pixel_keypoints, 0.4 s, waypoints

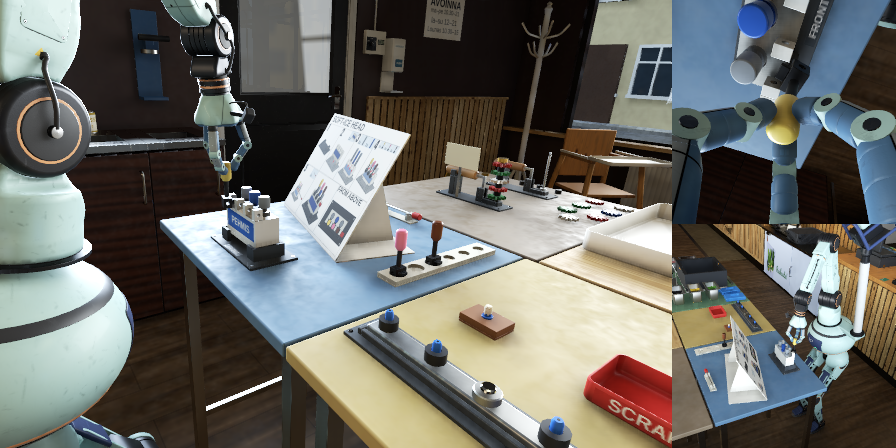R -231 -122 919, 3 90 43, -92 19 -33, 14, tips 0 -14 145, 12 8 146, -14 9 146. Base. Camera 378, 4 -94 -33

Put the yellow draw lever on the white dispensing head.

R384326504404410508380415501t500528481i461481463m538477463 B499500500
